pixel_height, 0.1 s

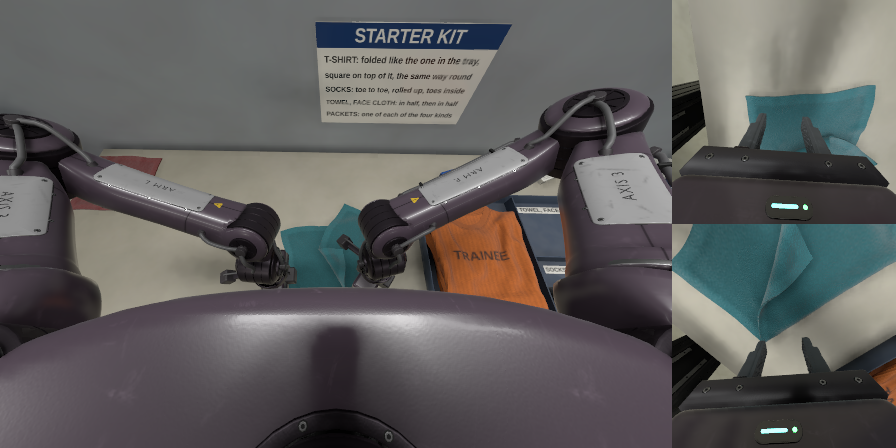R 85 598 136, 0 100 4, 57 -4 82, 50. L -136 600 126, 0 100 4, -4 -4 100, 50. Base. Head 0 63. Camera 717, 0 89 45, 100 0 0

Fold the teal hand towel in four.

R368273124500518500500 L282277121499499500500 B500500500 E500500
